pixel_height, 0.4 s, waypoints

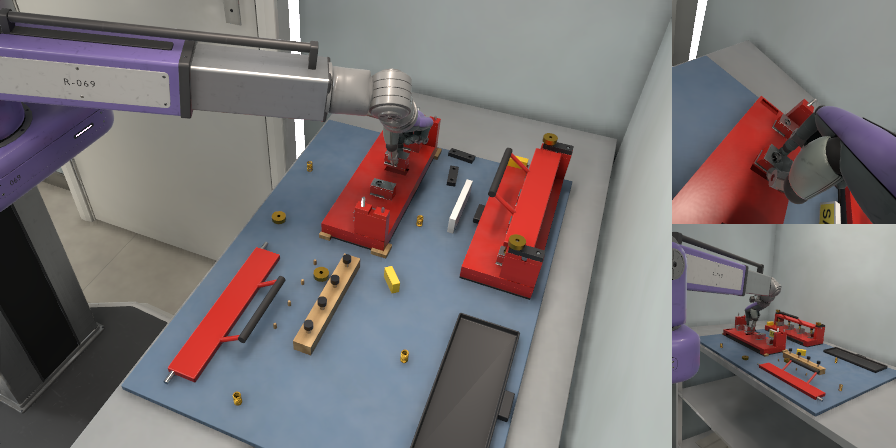R 122 740 963, 1 100 0, 42 0 91, 0, tips 17 32 122, 17 63 122, 7 32 70, -8 28 65, -17 31 57. Base. Camera 820, 0 69 72, 100 0 0

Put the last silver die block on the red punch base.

R398154076483497500499t502524490i503480494m500500500r500500498l500500501
